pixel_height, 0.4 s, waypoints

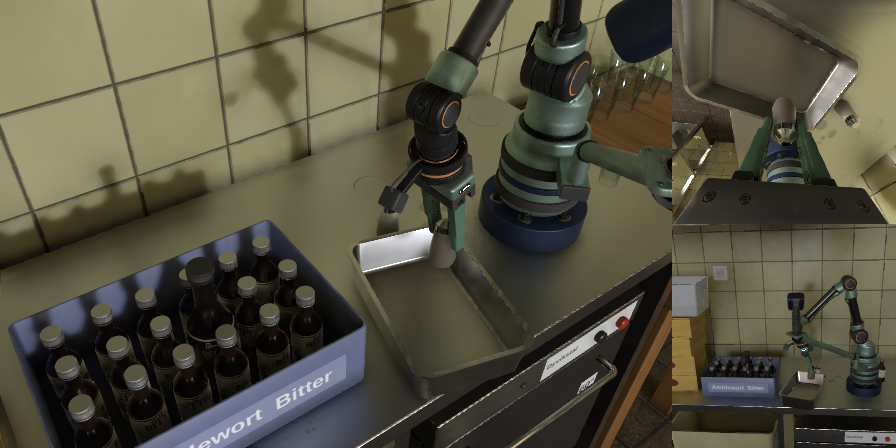R 153 571 660, 20 96 20, -61 -4 79, 32. Camera 705, 0 64 77, 100 0 0

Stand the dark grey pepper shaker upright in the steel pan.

R444240120500500500490
